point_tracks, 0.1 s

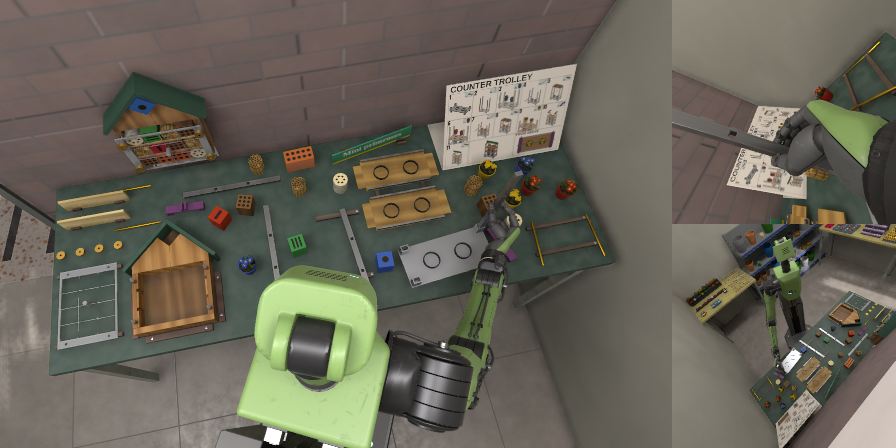R 450 -48 1275, -28 -91 29, 94 -19 29, 12, tips 19 32 124, 28 57 125, 11 61 125, -10 36 60. Base. Camera 1381, -1 -38 -92
0: (511.8, 245.5, 1.240)
1: (490.2, 206.9, 1.270)
2: (499.7, 204.8, 1.280)
3: (0.019, 0.032, 0.124)
4: (0.028, 0.057, 0.125)
5: (0.011, 0.061, 0.125)
6: (-0.010, 0.036, 0.060)
base: (0.000, 0.000, 0.000)

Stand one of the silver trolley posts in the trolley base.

0: (511.0, 245.9, 1.243)
1: (491.4, 207.0, 1.275)
2: (497.3, 205.7, 1.281)
3: (0.022, 0.071, 0.105)
4: (0.020, 0.040, 0.117)
5: (0.005, 0.041, 0.115)
